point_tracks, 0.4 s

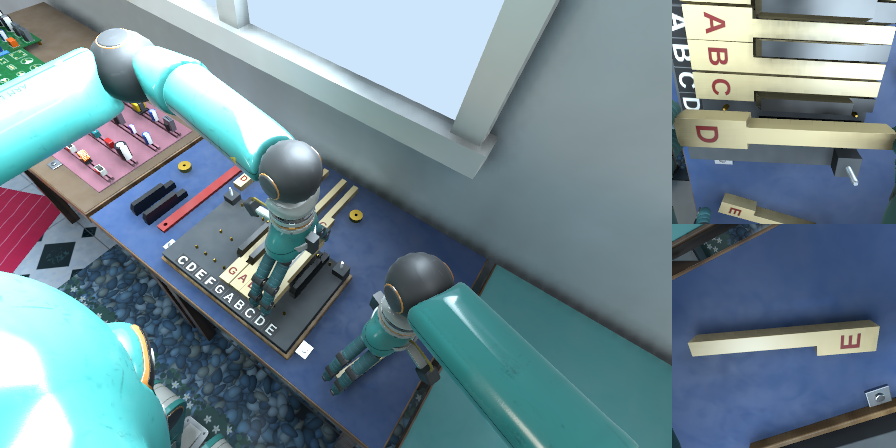R 69 201 580, -8 58 81, -83 41 -38, 126, tips 0 -91 135, 12 90 136, -12 90 136. L -70 76 604, -8 58 81, 59 -63 51, 126, tips 0 84 140, 12 -80 143, -12 -80 142. Base. Camera 619, 7 -57 -82
0: (394.6, 322.9, 0.482)
1: (412.7, 326.0, 0.607)
2: (340.3, 375.6, 0.552)
3: (0.000, -0.091, 0.135)
4: (0.012, 0.090, 0.136)
5: (-0.012, 0.090, 0.136)
10: (291.6, 227.8, 0.507)
11: (319.4, 239.8, 0.641)
12: (262.3, 301.3, 0.567)
13: (0.000, 0.084, 0.140)
14: (0.012, -0.080, 0.143)
15: (-0.012, -0.080, 0.142)
base: (0.000, 0.000, 0.000)

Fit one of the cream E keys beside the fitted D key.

0: (392.9, 327.1, 0.493)
1: (411.1, 329.3, 0.618)
2: (339.8, 378.3, 0.563)
3: (0.000, -0.090, 0.136)
4: (0.012, 0.088, 0.139)
5: (-0.012, 0.088, 0.138)
10: (291.2, 231.5, 0.512)
11: (319.1, 242.8, 0.647)
12: (261.9, 303.7, 0.573)
13: (0.000, 0.061, 0.148)
14: (0.012, -0.063, 0.148)
15: (-0.012, -0.062, 0.149)
